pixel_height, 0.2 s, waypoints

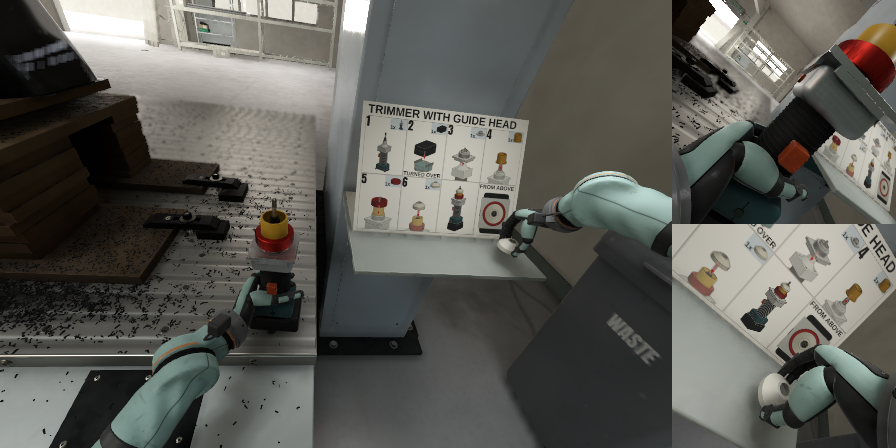R 433 333 444, 0 100 0, 10 0 100, 39, tips 13 12 104, 18 64 105, 3 64 105. L -35 386 331, 92 0 39, 39 -1 -92, 21, tips 10 -11 107, 21 -48 99, 4 -41 98. Base. Head -24 20. Camera 484, 7 59 81, 99 -12 0

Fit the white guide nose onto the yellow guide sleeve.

R505229194500494500485t501522496i499486497m500492498 L291281099501500500485t501482499i497512495m500509494 B500500500
